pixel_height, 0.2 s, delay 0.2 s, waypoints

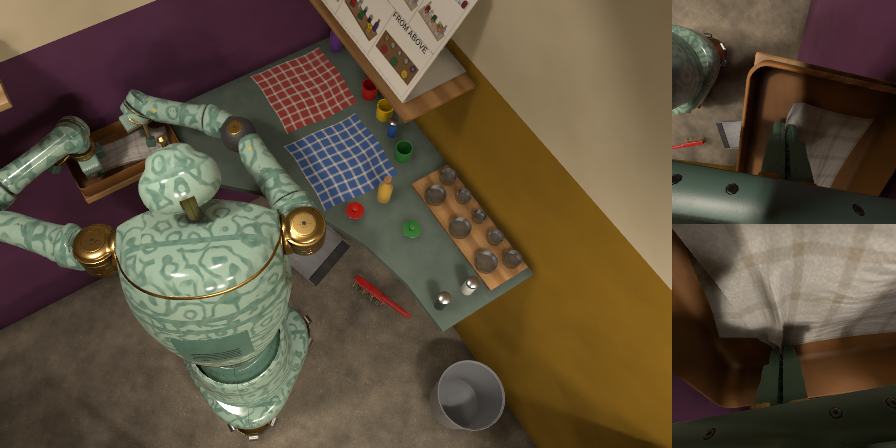R -536 1431 958, -25 90 35, -80 1 -60, 2. L -631 1411 781, -3 100 5, -51 -6 86, 2. Base. Camera 1451, 3 91 41, 100 -3 0

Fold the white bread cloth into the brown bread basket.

R143124027500500499498 L097170040500500500499 B500500500
